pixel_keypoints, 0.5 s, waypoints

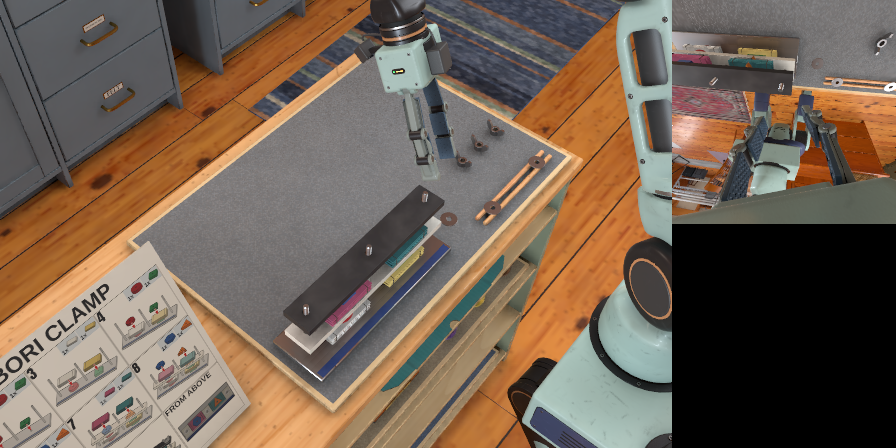R 148 -100 1158, 29 85 44, 43 -53 73, 59. Base. Camera 1064, 0 -62 -79

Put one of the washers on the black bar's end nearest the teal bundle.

R593270559602397551642362527 B500500500
